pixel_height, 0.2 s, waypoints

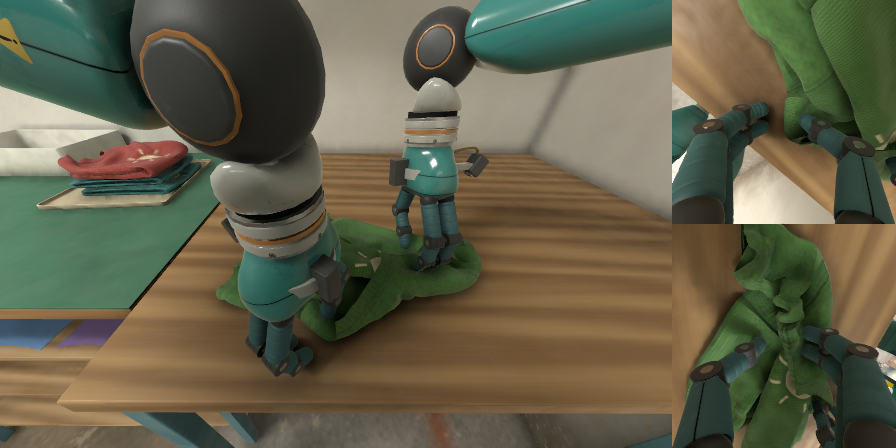R 118 223 248, 5 98 -18, 24 -18 -95, 39, tips 0 -29 146, 12 28 147, -12 27 147. L -26 238 136, 6 99 8, 62 -11 78, 33, tips 0 26 145, 12 -25 146, -12 -25 146. Base. Head 0 36. Camera 257, 0 58 81, 100 0 0

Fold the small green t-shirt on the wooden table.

R414249032500500500501t500500500i500500500m500501500 L312328014500500500501t500500500i500499501m500499501 B500500500
